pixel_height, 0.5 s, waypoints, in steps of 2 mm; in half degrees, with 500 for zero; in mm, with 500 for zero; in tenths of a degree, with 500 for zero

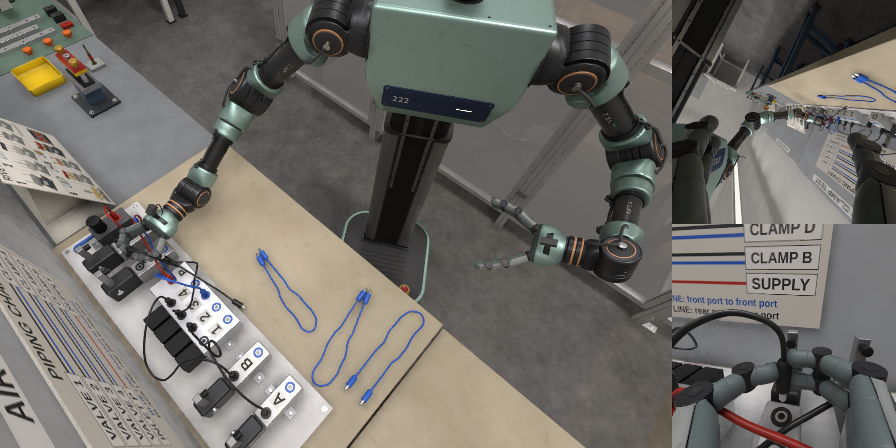R -503 840 394, -54 1 -84, -84 -9 54, 6, tips 0 -13 128, 12 10 131, -12 11 132. L 368 721 405, -83 35 43, -30 36 -88, 126, tips 0 75 145, 12 -74 147, -12 -74 147. Base. Camera 1780, 2 86 51, 100 -2 0

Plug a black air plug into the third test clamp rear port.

R132258460498500501494t500512494i500489494m500487492 L489233530 B500500500
